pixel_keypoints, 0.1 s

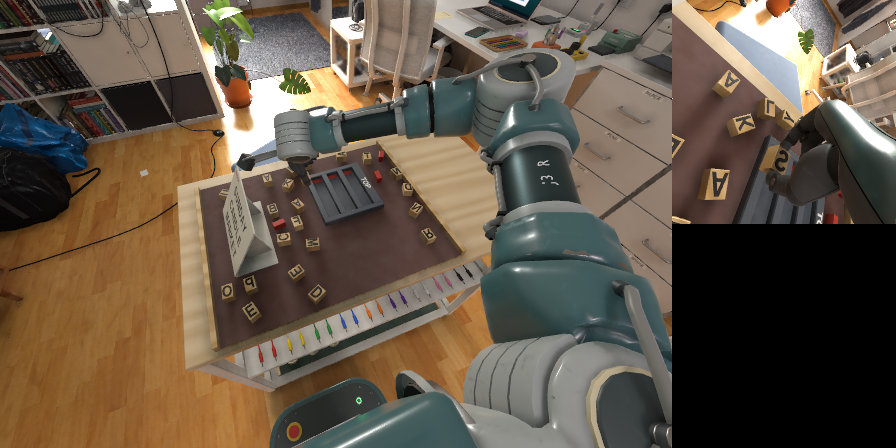R -79 -123 668, 18 52 84, -31 -78 55, 14, tips 15 27 124, 15 66 125, 6 45 63, -10 42 56, -22 42 51. Base. Camera 549, 0 -58 -81

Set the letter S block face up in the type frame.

R468371504483435500483426490t501513496i503487496m500500500r500500500l501499500 B500500500
